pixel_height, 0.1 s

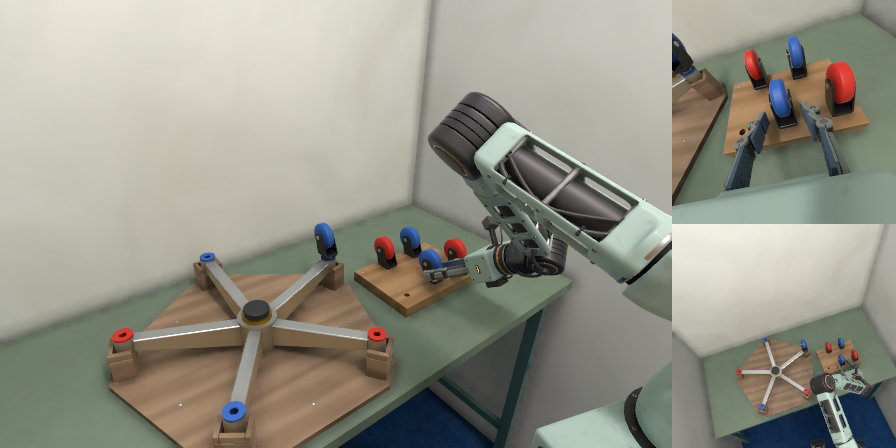R 258 579 891, -50 57 65, 79 0 61, 57. Base. Camera 647, 1 46 89, 100 -1 0

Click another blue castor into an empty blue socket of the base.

R437270062500500500500
